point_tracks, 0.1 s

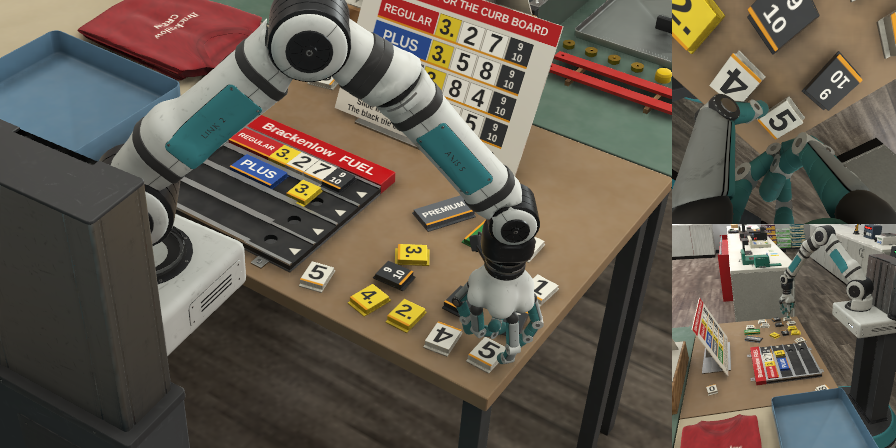R 245 179 1740, -1 77 64, 79 40 -46, 59, tips 0 -43 147, -20 7 93, 20 29 147, -21 28 147, 13 4 121. Base. Camera 1280, 0 -78 -63
0: (501.2, 281.3, 1.663)
1: (471.4, 326.8, 1.758)
2: (515.1, 349.5, 1.721)
3: (0.000, -0.043, 0.147)
4: (-0.020, 0.007, 0.093)
5: (0.020, 0.029, 0.147)
6: (-0.021, 0.028, 0.147)
7: (0.013, 0.004, 0.121)
base: (0.000, 0.000, 0.000)

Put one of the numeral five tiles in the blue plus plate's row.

0: (500.9, 282.7, 1.664)
1: (471.1, 328.1, 1.759)
2: (514.7, 350.7, 1.723)
4: (-0.020, 0.006, 0.093)
6: (-0.021, 0.029, 0.146)
7: (0.014, 0.005, 0.119)
